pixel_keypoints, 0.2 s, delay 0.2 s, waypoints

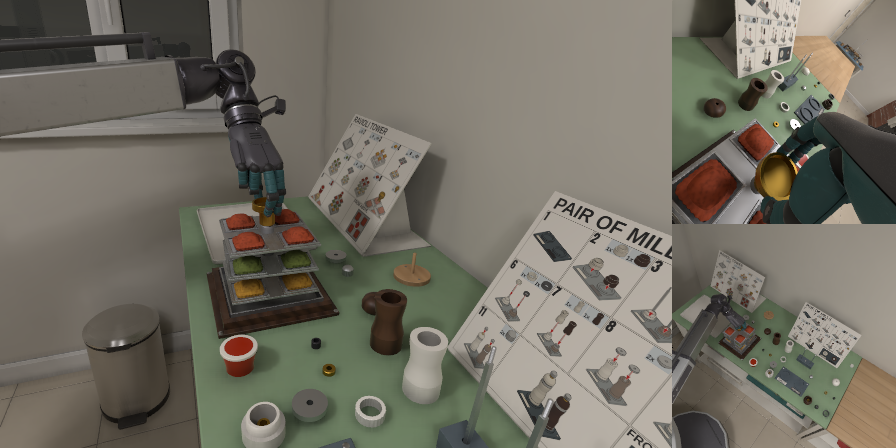R -125 -38 729, -7 90 43, 53 40 -75, 45, tips 14 17 122, 23 78 123, 6 77 122, -8 28 65, -17 31 56. Base. Camera 452, 4 -92 -40

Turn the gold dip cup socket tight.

R429367500431458498430475503t504519496i499492500m500492498r500500499l501500502 B500500500
